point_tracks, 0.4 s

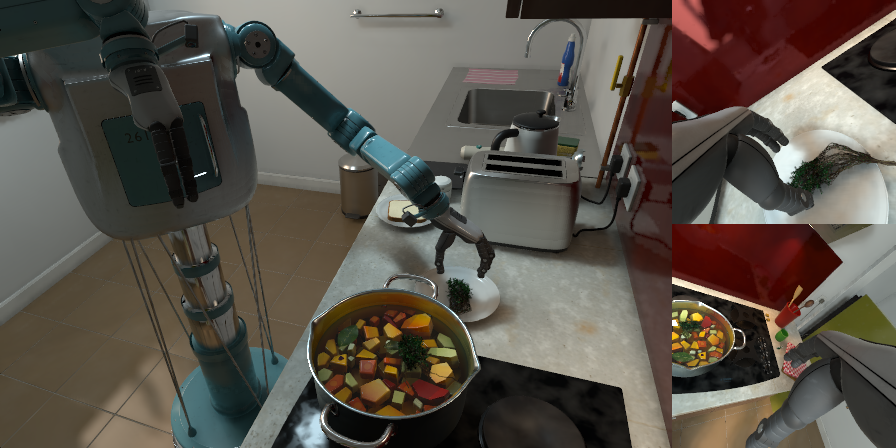R -203 -64 587, 7 83 55, 42 48 -77, 96, tips 15 -12 123, 21 106 124, 4 106 125. L 263 95 954, 6 90 43, -98 -4 21, 66, tips 15 -6 125, 21 -87 126, 4 -88 125. Camera 694, -7 -83 -55
0: (151.4, 80.6, 0.521)
1: (171.9, 157.3, 0.632)
2: (185.4, 192.9, 0.543)
3: (0.015, -0.012, 0.123)
4: (0.021, 0.106, 0.124)
5: (0.004, 0.106, 0.125)
10: (463.7, 216.5, 0.903)
11: (438.9, 267.1, 0.963)
12: (481.4, 269.6, 0.945)
13: (0.015, -0.006, 0.125)
14: (0.021, -0.087, 0.126)
15: (0.004, -0.088, 0.125)

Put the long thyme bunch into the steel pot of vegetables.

0: (151.5, 80.6, 0.521)
1: (171.9, 157.4, 0.632)
2: (185.5, 192.9, 0.543)
10: (462.2, 230.7, 0.921)
11: (440.7, 279.7, 0.980)
12: (476.8, 282.0, 0.964)
13: (0.015, -0.013, 0.125)
14: (0.021, -0.083, 0.126)
15: (0.004, -0.080, 0.125)
